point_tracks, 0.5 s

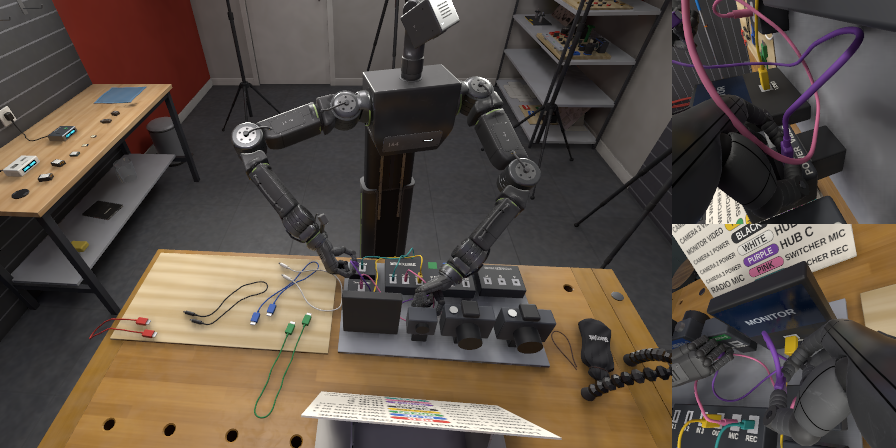R 58 114 1016, 93 20 30, -10 94 -32, 3, tips 14 26 91, 16 46 92, 6 37 53, -9 36 47, -18 35 43. L 240 248 981, -12 98 -18, 98 9 -15, 2, tips 19 -28 90, 17 -48 92, 6 -37 53, -9 -36 47, -18 -36 43. Base. Camera 925, -4 -73 -68
0: (314.6, 257.2, 0.980)
1: (356.4, 260.4, 1.020)
2: (355.7, 268.7, 1.012)
3: (0.014, 0.026, 0.091)
4: (0.016, 0.046, 0.092)
5: (0.006, 0.037, 0.053)
6: (-0.009, 0.036, 0.047)
7: (-0.018, 0.035, 0.043)
10: (428.5, 271.1, 1.003)
11: (429.6, 316.7, 0.980)
12: (420.9, 315.6, 0.983)
13: (0.019, -0.028, 0.090)
14: (0.017, -0.048, 0.092)
15: (0.006, -0.037, 0.053)
16: (-0.009, -0.036, 0.047)
17: (-0.018, -0.036, 0.043)
base: (0.000, 0.000, 0.000)

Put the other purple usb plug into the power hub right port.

0: (314.5, 257.4, 0.980)
1: (356.2, 261.1, 1.019)
2: (355.7, 268.3, 1.013)
3: (0.016, 0.038, 0.086)
4: (0.018, 0.033, 0.082)
6: (-0.009, 0.036, 0.046)
7: (-0.018, 0.034, 0.044)
10: (428.5, 271.1, 1.004)
11: (431.2, 316.9, 0.979)
12: (419.1, 315.4, 0.984)
13: (0.017, -0.021, 0.090)
14: (0.014, -0.056, 0.092)
15: (0.006, -0.036, 0.056)
16: (-0.009, -0.035, 0.050)
17: (-0.017, -0.034, 0.045)
